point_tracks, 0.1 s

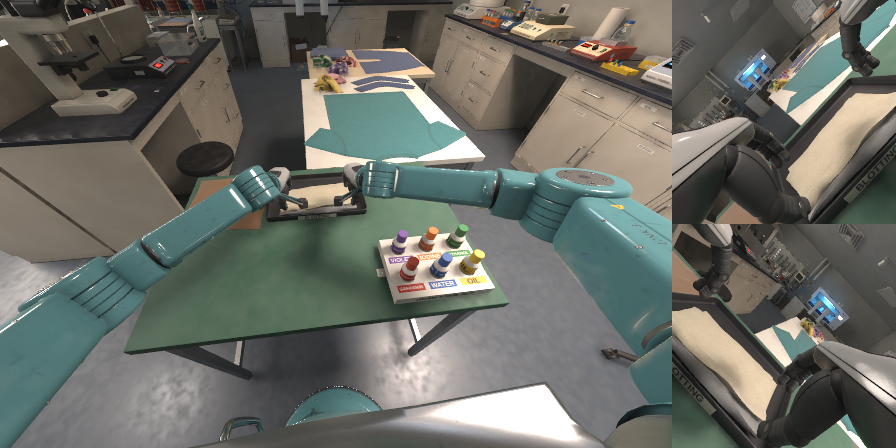R 43 -94 660, -4 42 90, -22 -89 41, 50, tips 15 14 125, 21 79 125, 4 79 125. L -144 -79 644, -4 42 91, 1 91 -42, 50, tips 15 -14 124, 21 -79 125, 4 -80 125. Base. Head -8 50. Camera 1335, 0 -64 -77
0: (354.3, 164.3, 0.551)
1: (352.7, 201.3, 0.645)
2: (346.8, 181.6, 0.674)
3: (0.015, 0.014, 0.125)
4: (0.021, 0.079, 0.125)
5: (0.004, 0.079, 0.125)
10: (276.3, 169.0, 0.535)
11: (283.8, 206.3, 0.629)
12: (285.7, 185.4, 0.658)
13: (0.015, -0.014, 0.124)
14: (0.021, -0.079, 0.125)
15: (0.004, -0.080, 0.125)
base: (0.000, 0.000, 0.000)
head: (-0.139, 0.872)

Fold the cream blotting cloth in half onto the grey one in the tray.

0: (354.3, 163.8, 0.550)
1: (352.7, 200.9, 0.644)
2: (346.8, 181.3, 0.673)
3: (0.016, 0.014, 0.125)
10: (276.2, 168.4, 0.534)
11: (283.6, 205.9, 0.628)
12: (285.6, 185.1, 0.657)
head: (-0.141, 0.872)
